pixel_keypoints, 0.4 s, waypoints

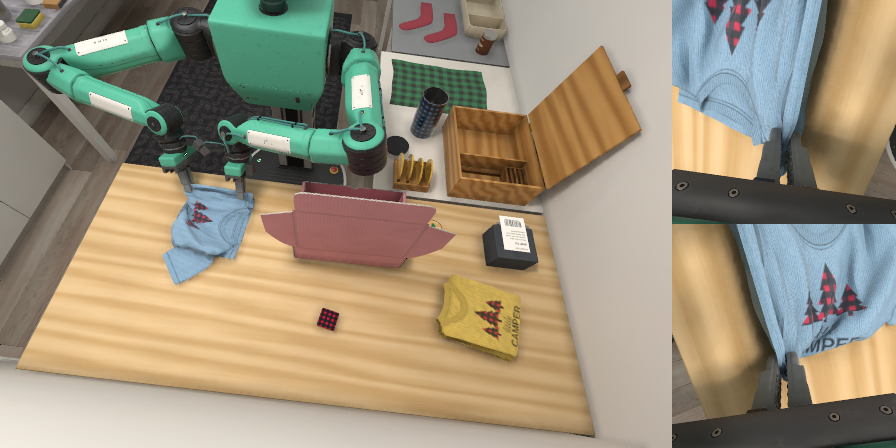R -455 -116 978, 5 81 59, -14 59 -80, 7. L -295 -93 981, -11 79 60, 7 -60 80, 7. Base. Camera 888, 7 -46 -89

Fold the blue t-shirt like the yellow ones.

R341386507358436511351445504 L403400506407447511405457504 B500500500
